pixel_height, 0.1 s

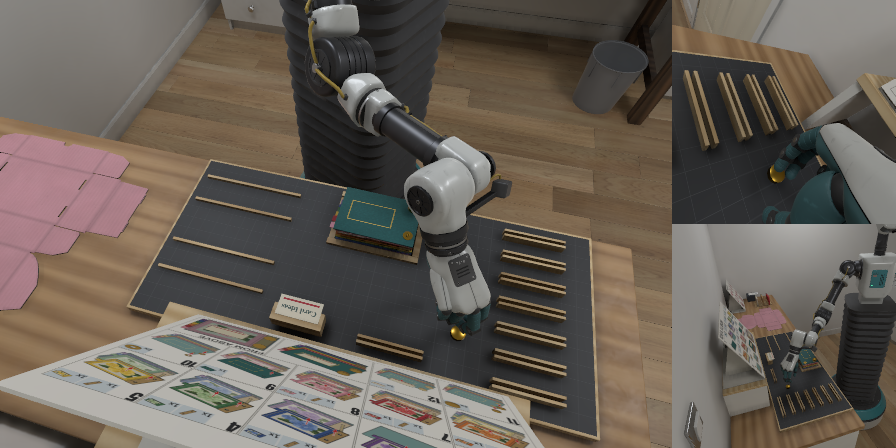R 179 659 256, -1 100 2, 40 2 -92, 36, tips 15 21 124, 23 72 125, 6 73 125, -10 40 66, -21 39 60. Base. Camera 725, -2 85 53, 100 3 0

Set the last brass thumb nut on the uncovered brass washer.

R461324059498490499499t500500500r500500500l500500500 B500500500
